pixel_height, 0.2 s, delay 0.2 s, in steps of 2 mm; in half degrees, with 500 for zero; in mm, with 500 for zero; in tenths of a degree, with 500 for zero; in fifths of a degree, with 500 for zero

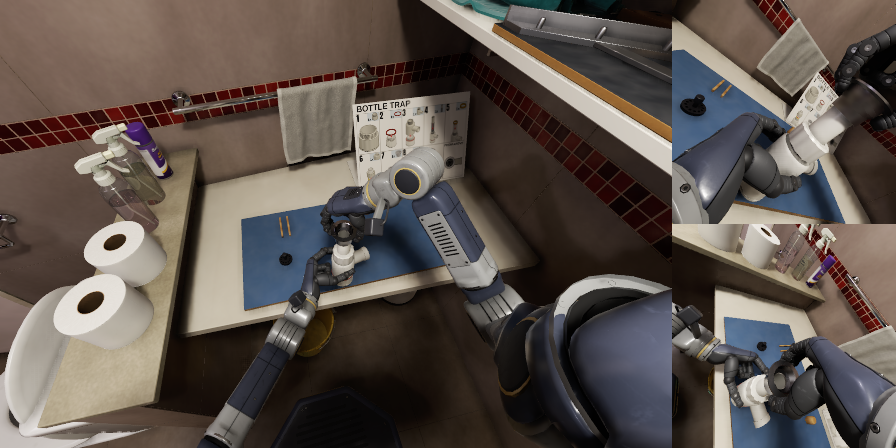R 17 491 357, 0 100 0, -90 0 44, 43, tips 15 16 124, 24 75 125, 6 74 125, -10 40 63, -21 39 57. L 18 623 361, 87 14 48, 48 0 -88, 51, tips 15 -10 124, 23 -75 125, 6 -76 124, -10 -43 56, -22 -42 51. Base. Head -14 52. Camera 1519, 0 79 61, 100 0 0

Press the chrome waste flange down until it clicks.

R343231515500500500485t500510498i499492499m500493499r500500496l501500497 L342260448500500500485t501462491i499519495m500518494r500500500l500500500 B500500500 E501500
